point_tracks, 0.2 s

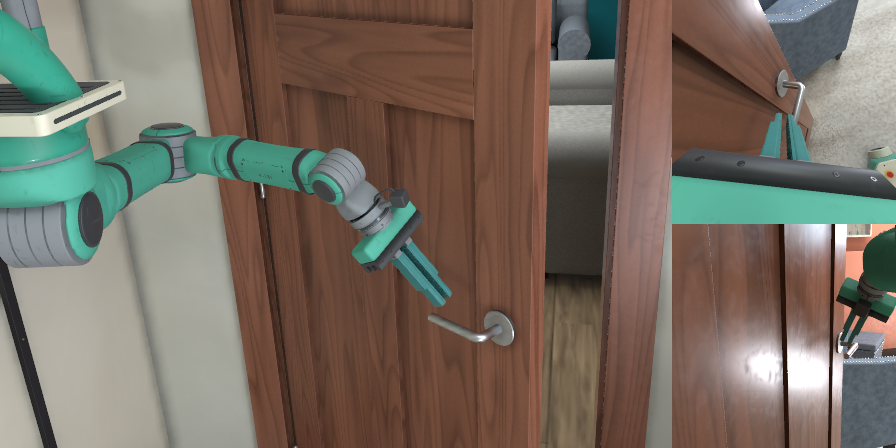R 178 122 1301, 64 73 23, -59 66 -46, 9. Camera 1602, -8 -92 -38
0: (394.9, 243.6, 1.274)
1: (443.3, 288.2, 1.308)
2: (434.2, 300.3, 1.294)

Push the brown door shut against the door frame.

0: (393.4, 242.9, 1.275)
1: (444.0, 282.5, 1.314)
2: (435.0, 295.7, 1.303)
